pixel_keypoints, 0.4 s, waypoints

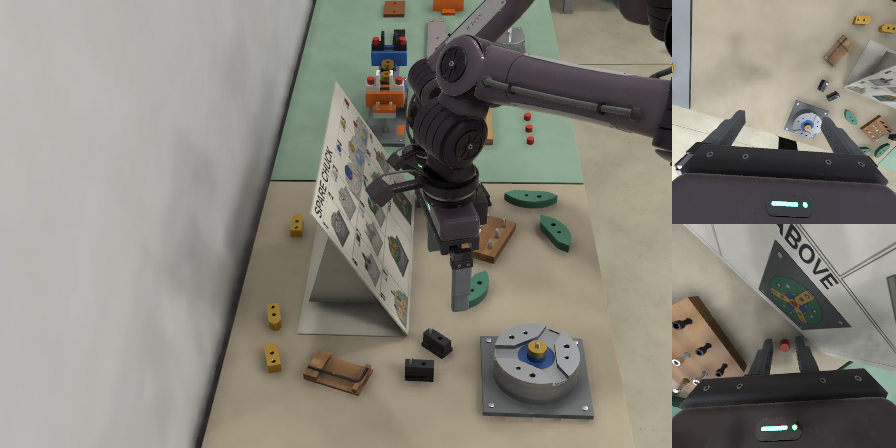R 188 -38 1921, 5 79 60, -68 -42 61, 32. L 142 60 1216, 6 79 61, -16 -59 79, 110. Base. Camera 1161, -5 -79 -61

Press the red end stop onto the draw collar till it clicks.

R592396500595473505588468495 L611454500 B500500500
